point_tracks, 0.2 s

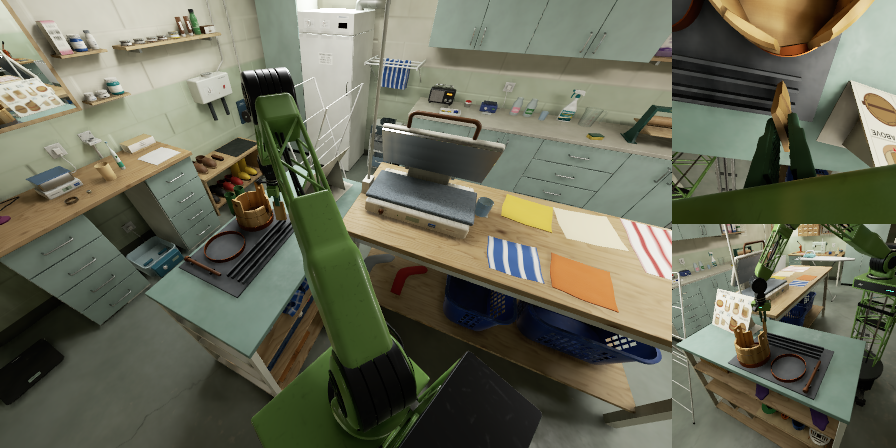R -294 -97 1243, 0 72 69, 2 -69 72, 12. Base. Camera 952, 0 -72 -69
0: (273.3, 184.7, 1.160)
1: (276.9, 206.1, 1.231)
2: (278.1, 202.1, 1.254)
base: (0.000, 0.000, 0.000)

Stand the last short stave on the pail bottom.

0: (271.4, 183.9, 1.164)
1: (274.2, 204.9, 1.238)
2: (277.0, 201.6, 1.257)
